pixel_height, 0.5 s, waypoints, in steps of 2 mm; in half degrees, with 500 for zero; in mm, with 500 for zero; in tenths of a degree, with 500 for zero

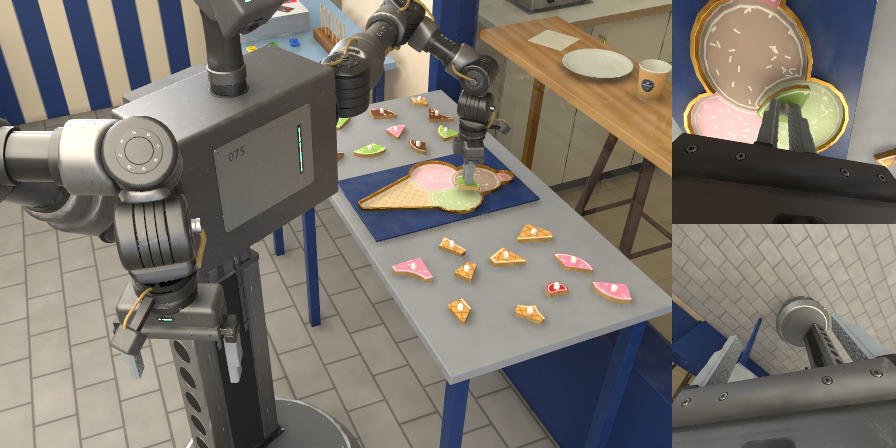R -199 659 584, 0 100 0, -100 0 7, 110. L 316 1044 1560, 0 100 0, 1 0 -100, 13. Base. Camera 1945, -2 61 80, 100 3 0

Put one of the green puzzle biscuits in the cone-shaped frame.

R185367643 L467181443500500500499 B500500500
